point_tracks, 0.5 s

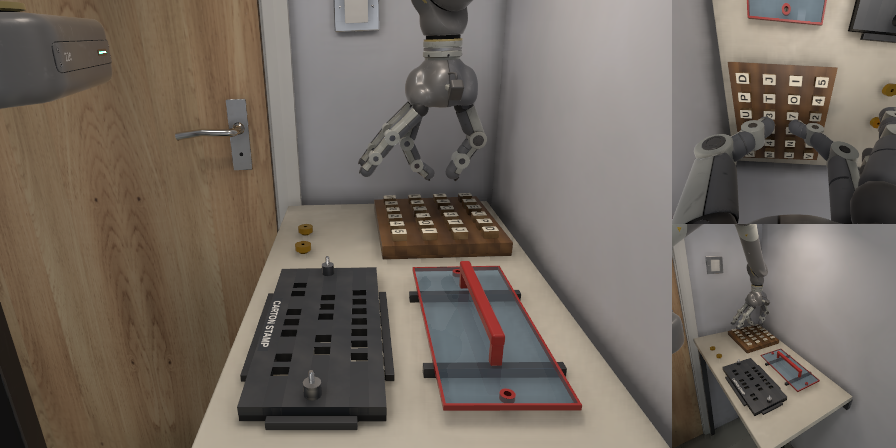R 172 -94 841, 4 93 36, -100 3 3, 18, tips 0 -25 175, 30 121 159, 0 17 175, -30 121 159. Camera 354, -4 -93 -36
0: (440.0, 93.8, 0.798)
1: (448.8, 166.6, 0.841)
2: (425.9, 167.3, 0.842)
3: (0.000, -0.025, 0.175)
4: (0.030, 0.121, 0.159)
5: (0.000, 0.017, 0.175)
6: (-0.030, 0.121, 0.159)

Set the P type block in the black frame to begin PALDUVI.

0: (397.2, 137.0, 0.774)
1: (411.9, 209.5, 0.817)
2: (382.1, 210.4, 0.819)
3: (0.000, -0.027, 0.176)
4: (0.030, 0.125, 0.157)
5: (0.000, 0.024, 0.178)
6: (-0.030, 0.125, 0.157)
